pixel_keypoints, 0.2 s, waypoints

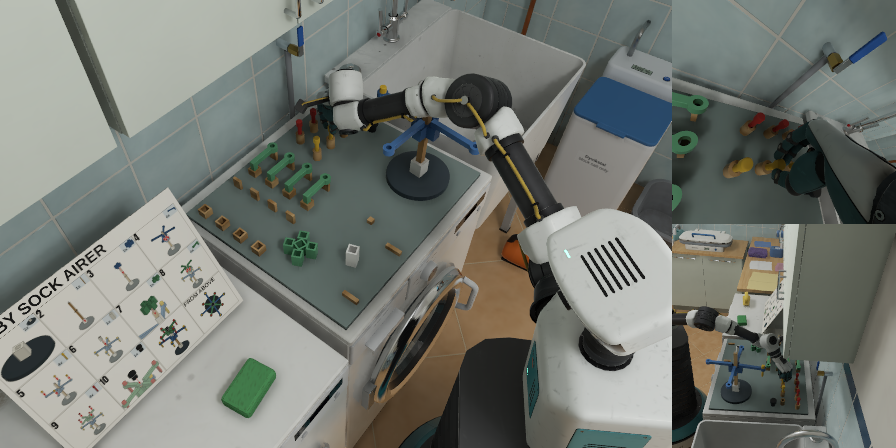R -14 -251 1422, 9 59 80, -37 -73 58, 11, tips 15 31 125, 24 57 126, 6 57 126, -10 40 66, -21 39 59. Base. Camera 1901, 0 -62 -79

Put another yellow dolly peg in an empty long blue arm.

R488294497495354499491347495t501513495i499495498m500495497r500500496l501501496 B500500499
